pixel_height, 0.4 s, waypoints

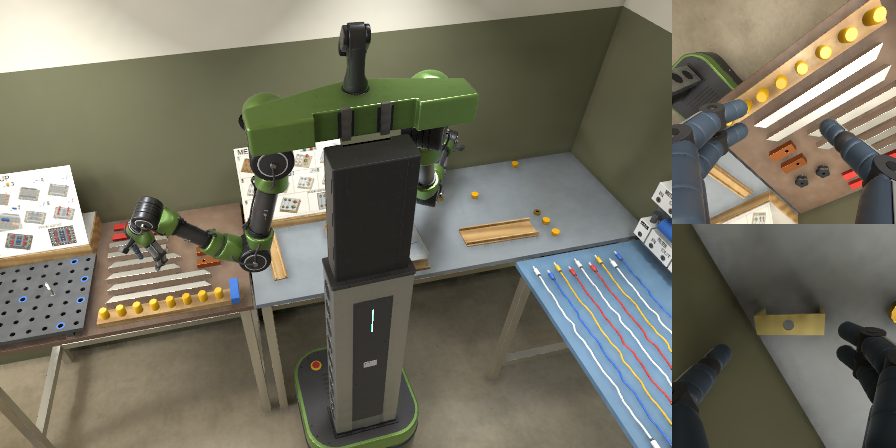R 438 1330 1809, 4 98 17, -16 17 -97, 95, tips 0 -57 146, 12 55 147, -12 55 147. L -606 1161 1097, 0 100 0, -88 0 47, 64, tips 0 41 145, 12 -40 146, -12 -40 146. Base. Camera 1423, -1 68 73, 100 2 0

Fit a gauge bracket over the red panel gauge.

R441163093500502500501t500501500i500500500m500500500 L149259262500500500501t500500500i500500500m500500500 B500500500
